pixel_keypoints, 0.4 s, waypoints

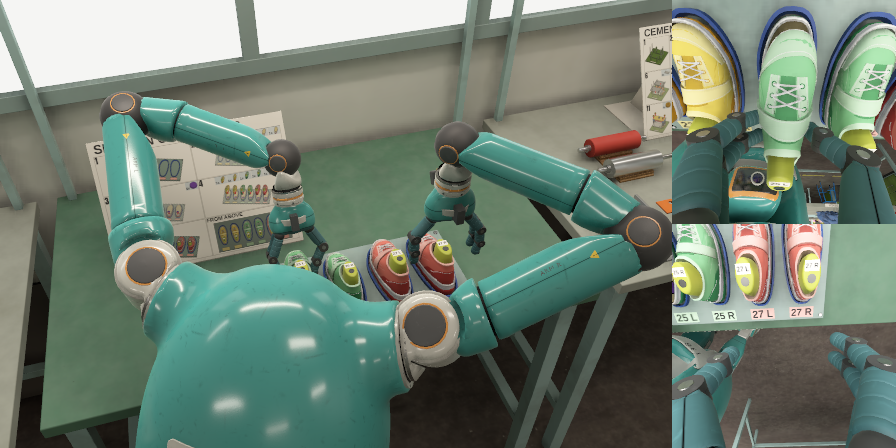R 199 48 1154, 2 75 67, 96 -20 19, 100, tips 0 -59 146, 12 58 147, -12 58 147. L -72 94 1258, 13 92 36, 96 -20 18, 40, tips 0 28 145, 12 -30 146, -12 -28 146. Base. Camera 1015, -2 -74 -67

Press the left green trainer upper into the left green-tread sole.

R611462500574548499637527500t500500500i500500500m500500500 L454490504475568503453576505t500468487i500529490m500527491 B500500500
